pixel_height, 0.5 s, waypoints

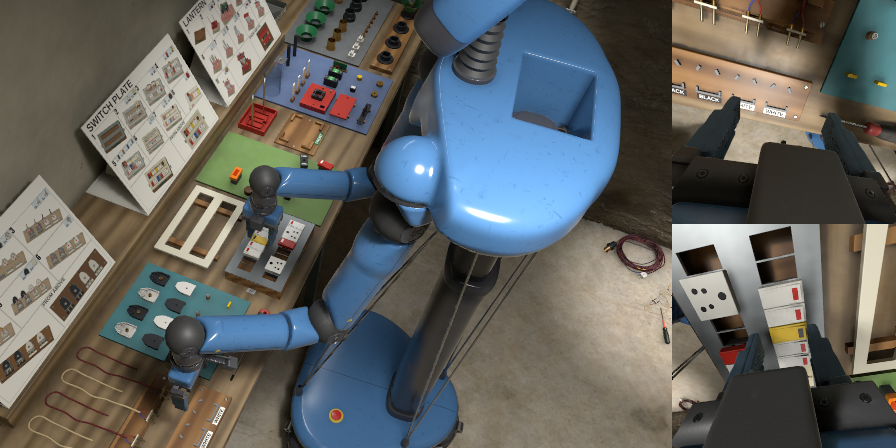R -35 1433 1051, -1 100 0, -94 -1 35, 50. L -158 1381 599, 0 100 0, 28 0 96, 94. Base. Camera 1508, 9 79 61, 99 -11 0

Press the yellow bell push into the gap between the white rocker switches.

R262235075499512499460 L190383128500500500500 B500500500
